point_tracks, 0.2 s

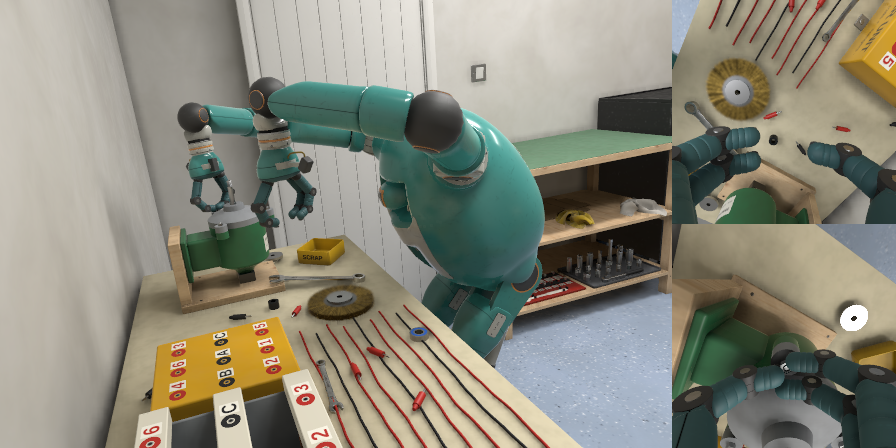R -298 -32 1228, 19 96 22, 65 -29 70, 0, tips 0 -9 129, 12 10 131, -12 0 128. L -94 -2 938, 11 95 29, -67 29 -68, 38, tips 0 28 129, 12 -27 130, -12 -27 130. Base. Camera 1282, -12 -95 -29
0: (204.1, 163.4, 1.202)
1: (212.8, 211.5, 1.221)
2: (219.4, 209.3, 1.235)
3: (0.000, -0.009, 0.129)
4: (0.012, 0.010, 0.131)
5: (-0.012, 0.000, 0.128)
10: (276.8, 160.4, 0.903)
11: (274.3, 226.6, 0.919)
12: (296.7, 218.0, 0.958)
13: (0.000, 0.028, 0.129)
14: (0.012, -0.027, 0.130)
15: (-0.012, -0.027, 0.130)
base: (0.000, 0.000, 0.000)

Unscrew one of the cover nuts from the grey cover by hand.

0: (205.2, 163.5, 1.201)
1: (214.3, 211.6, 1.220)
2: (220.3, 209.4, 1.236)
3: (0.000, -0.010, 0.129)
4: (0.012, 0.011, 0.131)
5: (-0.012, 0.001, 0.128)
10: (277.0, 160.6, 0.903)
11: (274.6, 226.8, 0.918)
12: (297.0, 218.1, 0.958)
